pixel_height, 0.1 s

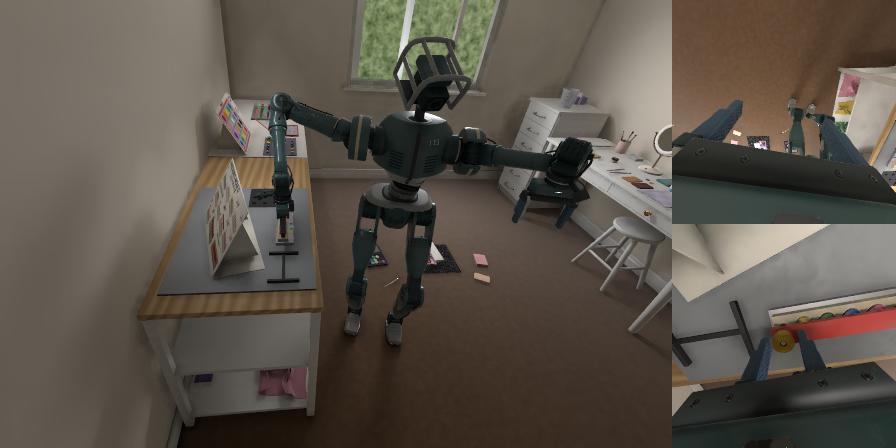R -158 813 1092, 0 100 0, -17 0 99, 38. L 605 506 770, 0 100 0, -99 0 14, 110. Base. Camera 906, 4 59 81, 100 -7 0

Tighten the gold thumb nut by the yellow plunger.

R282225092500447500500 B500500500
